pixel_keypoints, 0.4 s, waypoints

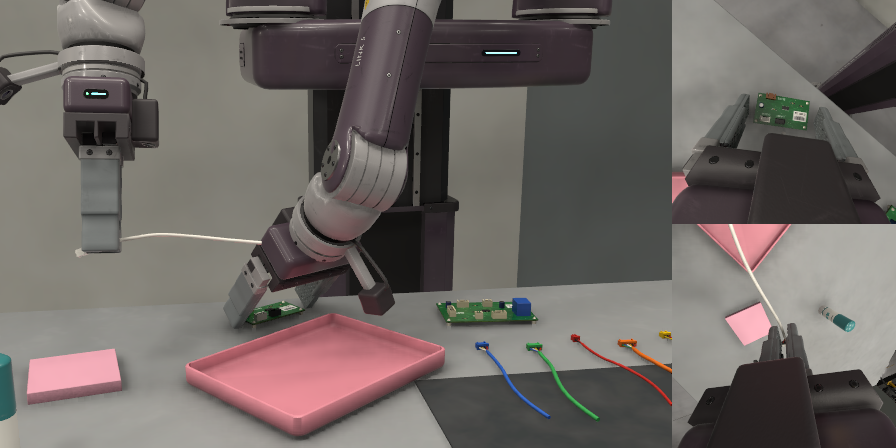R -192 11 609, 3 99 -10, 21 -10 -97, 11. L -70 86 817, -43 60 67, 77 -15 62, 85. Camera 285, 0 -97 -22

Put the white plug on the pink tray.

R280312503281526495279522512 L483501493478583496396616492
